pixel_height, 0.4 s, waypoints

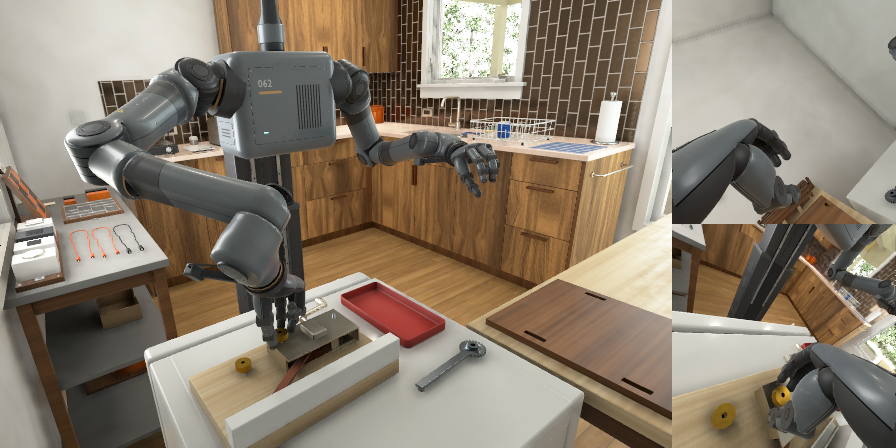R -113 399 591, 1 100 -2, 27 1 96, 36, tips 17 21 123, 26 74 125, 6 72 124, -13 41 62. L 311 229 873, 15 65 -75, -13 76 63, 36, tips 17 -21 124, 26 -73 125, 6 -73 124, -13 -40 67. Camera 482, -1 33 94, 100 4 0

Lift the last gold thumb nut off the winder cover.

R278330084501601497501t500499500i500498500m500501500r500500504 L481183253500500500501t500499500i500500500m500499500r500500500
